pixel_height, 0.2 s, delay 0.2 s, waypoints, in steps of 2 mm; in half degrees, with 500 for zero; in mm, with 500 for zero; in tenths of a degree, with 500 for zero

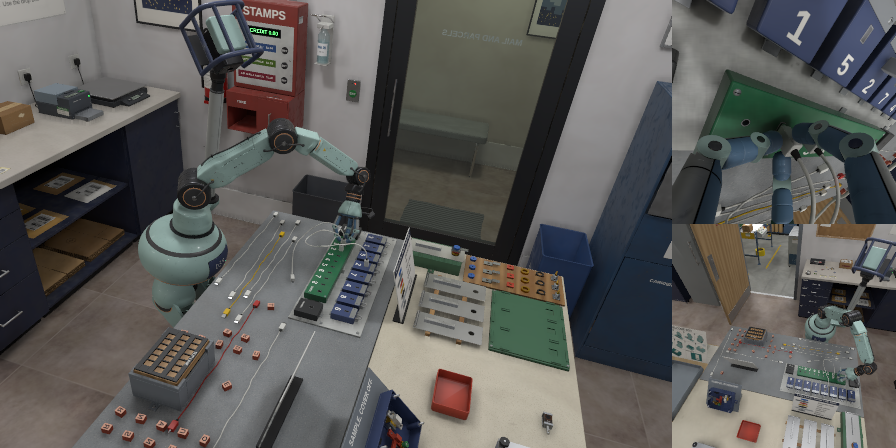R 118 1083 1635, -15 85 -50, -26 -52 -81, 15, tips 0 -10 142, 17 7 145, -16 7 145. Base. Camera 2023, 4 53 85, 100 -8 0

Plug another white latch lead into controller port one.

R343238470501499501512t500490504i502504501m498504501 B500500501
